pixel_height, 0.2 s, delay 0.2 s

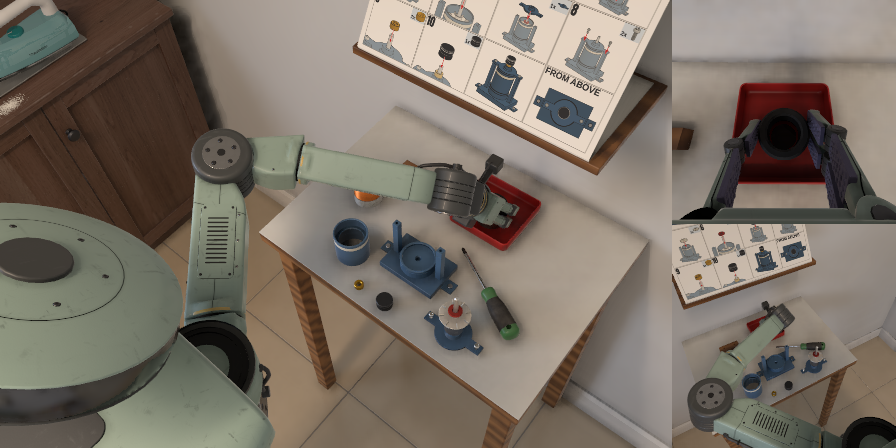R 201 1027 758, 40 80 46, 75 0 -66, 57. Base. Camera 1064, -8 81 58, 100 10 0

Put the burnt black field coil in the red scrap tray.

R491206037500500500512 B500500500
